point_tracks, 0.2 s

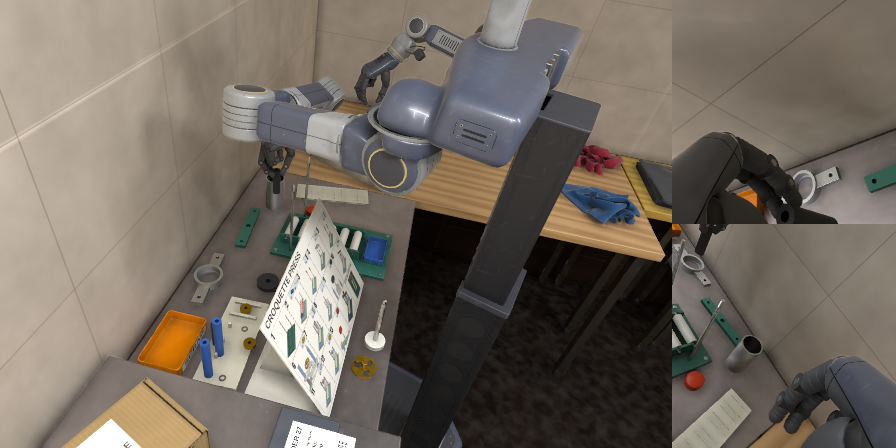R 109 -381 1409, -10 77 63, -97 7 -24, 27, tips 15 26 124, 24 68 126, 6 68 125, -10 40 66, -22 39 60. L -153 -138 1189, -9 85 53, 99 1 17, 11, tips 15 -33 124, 24 -59 125, 6 -59 125, -10 -43 56, -22 -42 51. Base. Camera 1744, 10 -77 -63
0: (376.9, 59.2, 1.333)
1: (377.9, 98.2, 1.415)
2: (363.2, 98.3, 1.403)
3: (0.015, 0.026, 0.124)
4: (0.024, 0.068, 0.126)
5: (0.006, 0.068, 0.125)
6: (-0.010, 0.040, 0.066)
7: (-0.022, 0.039, 0.060)
10: (277.1, 125.0, 1.126)
11: (281.9, 169.6, 1.192)
12: (269.7, 169.3, 1.187)
13: (0.015, -0.033, 0.124)
14: (0.024, -0.059, 0.125)
15: (0.006, -0.059, 0.125)
16: (-0.010, -0.043, 0.056)
17: (-0.022, -0.042, 0.051)
base: (0.000, 0.000, 0.000)

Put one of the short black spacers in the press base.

0: (376.9, 59.3, 1.334)
1: (377.8, 98.3, 1.415)
2: (363.1, 98.4, 1.403)
3: (0.015, 0.025, 0.124)
7: (-0.021, 0.039, 0.060)
10: (289.7, 111.0, 1.150)
11: (290.8, 155.5, 1.215)
12: (283.2, 154.8, 1.212)
13: (0.015, -0.043, 0.121)
14: (0.023, -0.054, 0.123)
15: (0.006, -0.053, 0.123)
16: (-0.011, -0.042, 0.056)
17: (-0.021, -0.042, 0.051)
